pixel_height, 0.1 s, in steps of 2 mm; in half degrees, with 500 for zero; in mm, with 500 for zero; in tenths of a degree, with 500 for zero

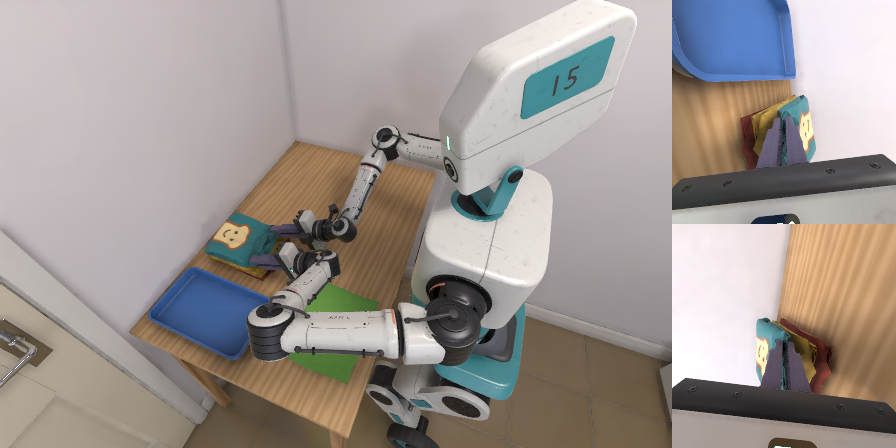R -209 818 723, -87 38 32, 35 93 -13, 7. L -253 819 601, -87 37 33, -35 -93 13, 7. Base. Camera 1662, -1 74 68, 100 1 0

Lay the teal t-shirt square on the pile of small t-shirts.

R275230422500500500498 L255261421500500500499 B500500500
